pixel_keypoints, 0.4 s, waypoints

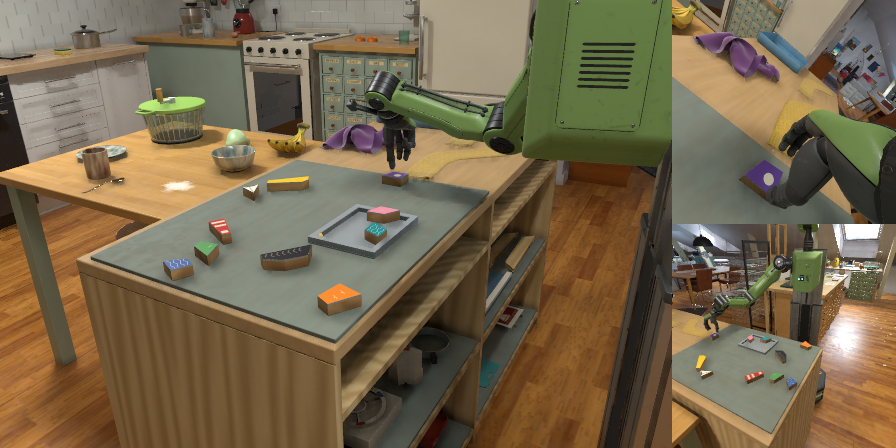R 155 -164 1455, 8 91 42, 47 -40 79, 52, tips 15 13 125, 23 80 125, 6 81 126, -10 40 66. Base. Camera 516, -3 -91 -40

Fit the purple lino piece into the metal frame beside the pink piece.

R559351510554426511564414507t500505500i500496500m500495500r500500499 B500500500
